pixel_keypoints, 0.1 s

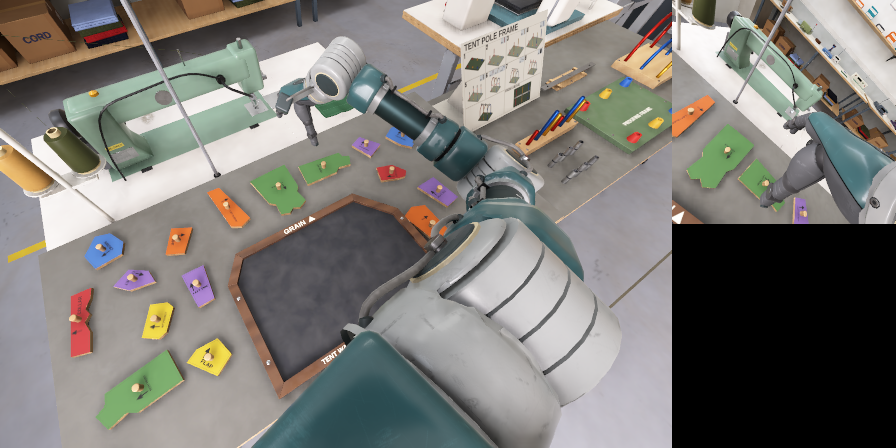R -88 -227 680, -6 45 89, -67 -68 30, 96, tips 15 -12 123, 23 106 124, 6 106 125, -10 40 66, -21 39 60. Base. Head -44 59. Camera 696, 0 -51 -86

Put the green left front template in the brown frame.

R475298549491386536464343543t500500500i499500500m499500500r500500500l500500500 B500500500
